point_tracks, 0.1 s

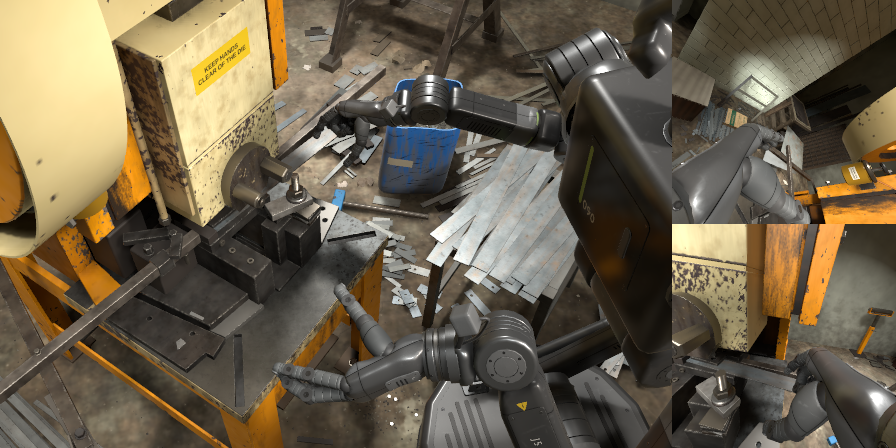R -6 -154 1357, -49 71 50, -69 -67 27, 49, tips 15 3 124, 15 90 126, 6 44 75, -10 41 66, -21 39 60. L -27 129 813, -76 -43 48, 59 -77 24, 96, tips 15 12 123, 21 -106 124, 4 -106 125, -13 -107 122, -28 -104 102. Camera 1158, -1 -64 -77
0: (363.1, 97.2, 1.297)
1: (344.1, 156.9, 1.347)
2: (320.1, 134.7, 1.366)
3: (0.015, 0.003, 0.124)
4: (0.015, 0.090, 0.126)
5: (0.006, 0.044, 0.075)
6: (-0.010, 0.041, 0.066)
7: (-0.021, 0.039, 0.060)
10: (393.3, 386.2, 0.755)
11: (341.1, 292.4, 0.827)
12: (282.8, 371.1, 0.799)
13: (0.015, 0.012, 0.123)
14: (0.021, -0.106, 0.124)
15: (0.004, -0.106, 0.125)
16: (-0.013, -0.107, 0.122)
17: (-0.028, -0.104, 0.102)

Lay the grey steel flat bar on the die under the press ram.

0: (380.8, 94.6, 1.279)
1: (361.2, 155.4, 1.329)
2: (336.4, 132.9, 1.348)
5: (0.006, 0.043, 0.074)
10: (393.3, 386.3, 0.755)
11: (341.1, 292.5, 0.827)
12: (282.9, 371.2, 0.799)
